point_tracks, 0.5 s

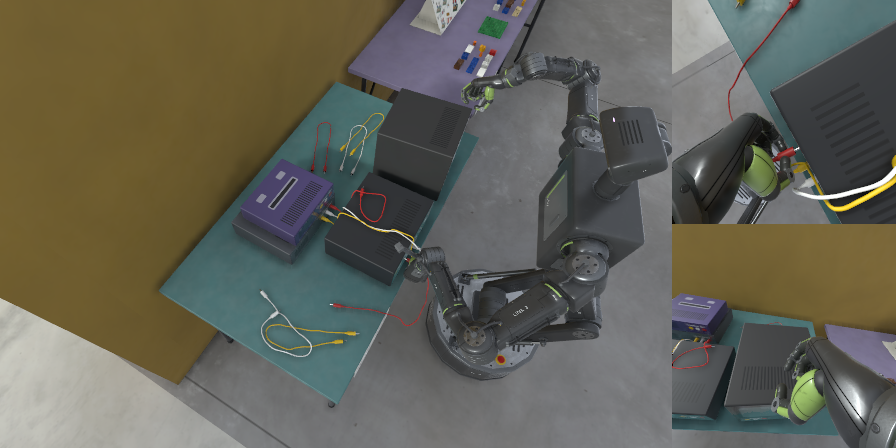R 456 -394 1368, -30 72 63, -69 -62 38, 11, tips 17 29 106, 17 66 108, 6 44 74, -10 40 66, -21 39 59. L 271 136 1449, 15 -27 95, 37 -88 -31, 1, tips 18 -34 106, 19 -55 109, 7 -45 63, -10 -43 56, -22 -42 51. Base. Camera 1391, 0 -51 -86
0: (488.4, 73.1, 1.293)
1: (473.1, 109.1, 1.363)
2: (465.7, 104.5, 1.374)
3: (0.017, 0.029, 0.106)
4: (0.017, 0.066, 0.108)
5: (0.006, 0.044, 0.074)
6: (-0.010, 0.040, 0.066)
7: (-0.021, 0.039, 0.059)
10: (411.3, 274.0, 1.335)
11: (411.7, 258.4, 1.446)
12: (409.2, 263.3, 1.452)
13: (0.018, -0.034, 0.106)
14: (0.019, -0.055, 0.109)
15: (0.007, -0.045, 0.063)
16: (-0.010, -0.043, 0.056)
17: (-0.022, -0.042, 0.051)
base: (0.000, 0.000, 0.000)

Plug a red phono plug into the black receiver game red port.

0: (488.6, 73.2, 1.293)
1: (473.2, 109.2, 1.362)
2: (465.8, 104.5, 1.374)
10: (409.7, 272.9, 1.336)
11: (409.8, 257.6, 1.447)
12: (407.6, 262.4, 1.453)
13: (0.020, -0.052, 0.096)
14: (0.023, -0.038, 0.096)
16: (-0.010, -0.042, 0.056)
17: (-0.021, -0.042, 0.051)
